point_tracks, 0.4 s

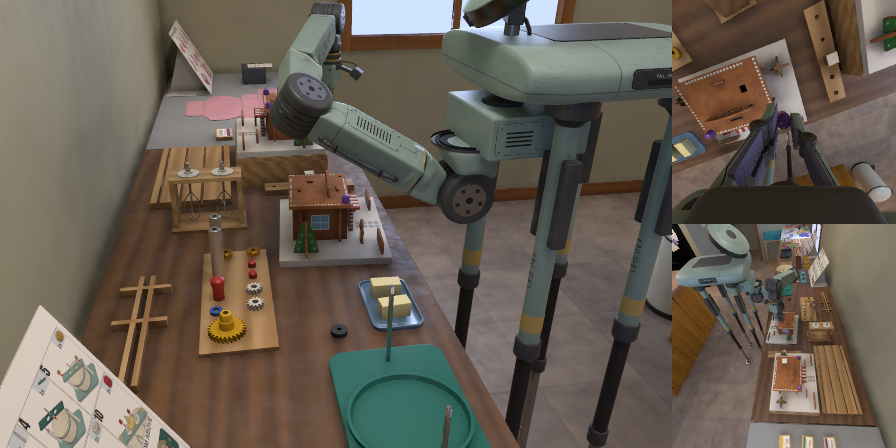R -24 -250 1481, -2 89 45, 24 -43 87, 16. Base. Camera 678, 1 -89 -45
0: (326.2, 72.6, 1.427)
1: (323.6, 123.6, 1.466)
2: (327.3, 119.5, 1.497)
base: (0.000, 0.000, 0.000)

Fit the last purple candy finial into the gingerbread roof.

0: (337.6, 89.5, 1.409)
1: (337.1, 139.8, 1.455)
2: (336.8, 137.1, 1.472)
